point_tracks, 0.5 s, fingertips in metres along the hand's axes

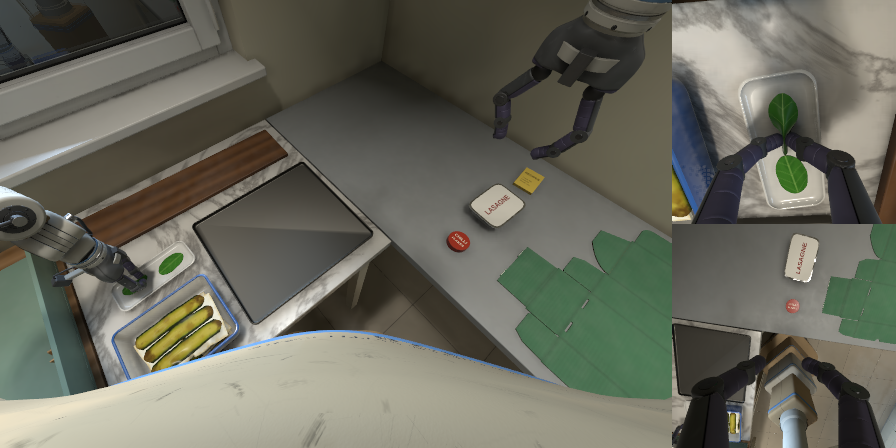R 270 -123 385, 0 50 87, 73 60 -34, 41, tips 0 -29 146, 0 28 147. L -485 136 653, 0 49 87, -62 -69 39, 0, tips 0 9 145, 0 -8 145. Base. Head 0 60. Camera 663, 0 -50 -87
0: (588.8, 51.7, 0.281)
1: (500.5, 129.1, 0.395)
2: (540.6, 149.4, 0.374)
3 thumb: (0.000, -0.029, 0.146)
4 index: (0.000, 0.028, 0.147)
10: (102.0, 259.9, 0.548)
11: (137.9, 274.7, 0.657)
12: (140.6, 281.0, 0.649)
13 thumb: (0.000, 0.009, 0.145)
14 index: (0.000, -0.008, 0.145)
base: (0.000, 0.000, 0.000)
head: (-0.001, 1.049)

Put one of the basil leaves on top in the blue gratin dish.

0: (589.3, 51.8, 0.280)
1: (500.6, 129.2, 0.395)
2: (541.0, 149.6, 0.374)
4 index: (0.000, 0.029, 0.147)
10: (82.6, 263.0, 0.473)
11: (126.0, 280.4, 0.580)
12: (128.7, 287.5, 0.572)
13 thumb: (0.000, 0.004, 0.143)
14 index: (0.000, -0.002, 0.143)
head: (-0.001, 1.047)
